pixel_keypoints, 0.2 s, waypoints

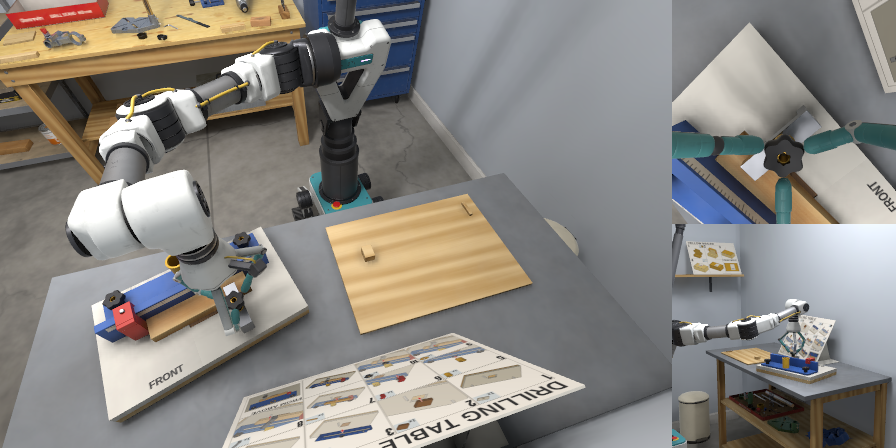R -191 157 614, 2 61 80, -65 61 -45, 40, tips 0 -27 168, 23 14 168, -23 13 168. Base. Camera 654, -2 -61 -79

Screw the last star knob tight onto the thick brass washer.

R382579506408605506394639505t500505500i496497500m505498500
